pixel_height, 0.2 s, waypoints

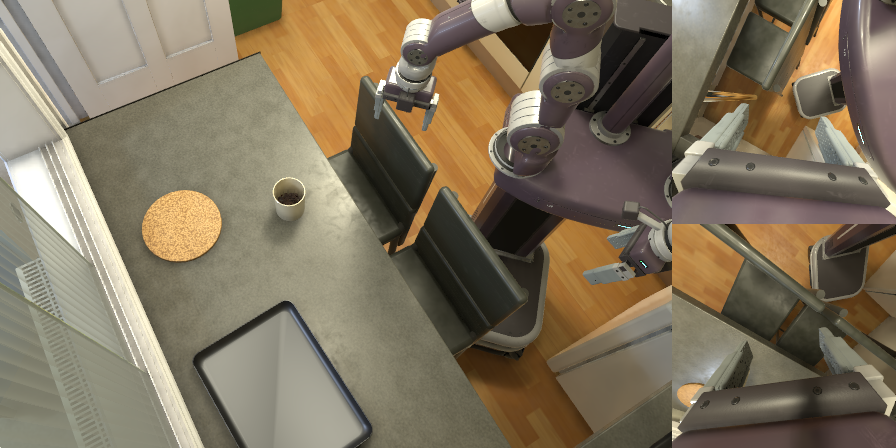R 185 977 700, 0 100 0, 96 0 -27, 94. L 550 951 369, -32 94 13, 66 12 74, 94. Camera 1174, 4 91 41, 100 -4 0

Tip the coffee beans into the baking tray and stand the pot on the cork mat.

R400121176 L599261203
